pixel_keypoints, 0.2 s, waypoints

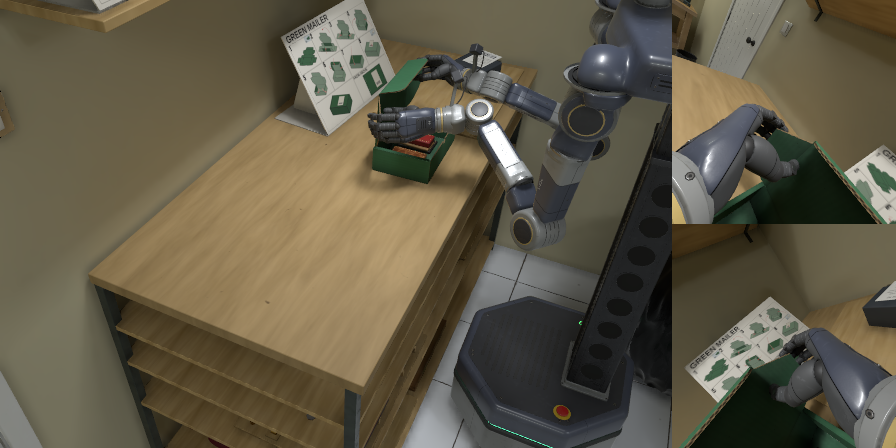R 222 -423 1713, -96 9 27, 13 -71 69, 46, tips 15 16 124, 21 77 125, 4 77 125, -12 78 122, -28 80 109. L 109 -269 1526, -74 -22 64, 67 -39 64, 45, tips 15 -17 124, 20 -77 125, 4 -77 125, -13 -78 121, -28 -80 109. Base. Camera 1762, 0 -77 -64

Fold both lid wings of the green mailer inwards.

R624264492579282495581265492t499500500i500500500m500500500r500500500l500500500 L589341505556328503540339503t500500500i501500500r500500500l500500500 B500500500
